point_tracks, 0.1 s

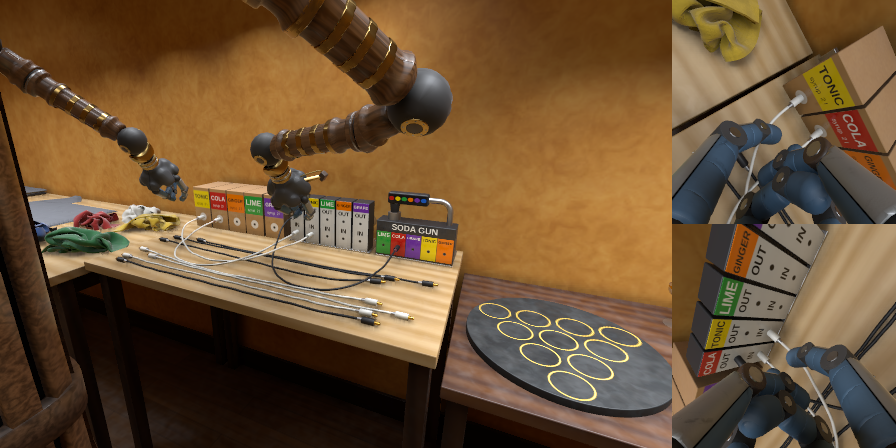R -107 -33 1074, 23 54 81, -62 72 -31, 0, tips 0 22 147, 17 0 179, 0 -24 102, -17 0 179. L -604 -101 1281, 10 56 83, 9 -83 55, 0, tips 0 -22 146, 17 0 178, 0 25 102, -18 0 179. Base. Camera 429, 1 -96 -29
0: (288.4, 188.9, 0.977)
1: (303.4, 210.3, 1.077)
2: (299.4, 214.8, 1.071)
3: (0.000, 0.022, 0.147)
4: (0.017, 0.000, 0.179)
5: (0.000, -0.024, 0.102)
6: (-0.017, 0.000, 0.179)
10: (159.1, 175.2, 1.182)
11: (176.6, 194.4, 1.287)
12: (174.8, 198.5, 1.276)
13: (0.000, -0.022, 0.146)
14: (0.017, 0.000, 0.178)
15: (0.000, 0.025, 0.102)
16: (-0.018, 0.000, 0.179)
base: (0.000, 0.000, 0.000)

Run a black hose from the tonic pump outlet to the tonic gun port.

0: (288.6, 187.4, 0.971)
1: (308.6, 212.0, 1.056)
2: (304.1, 216.4, 1.051)
3: (0.000, 0.027, 0.138)
5: (0.000, -0.025, 0.111)
6: (-0.017, 0.000, 0.178)
10: (163.8, 174.9, 1.172)
11: (175.8, 195.9, 1.273)
12: (174.6, 199.9, 1.261)
13: (0.000, -0.027, 0.142)
14: (0.016, 0.000, 0.178)
15: (0.000, 0.025, 0.111)
16: (-0.017, 0.000, 0.179)
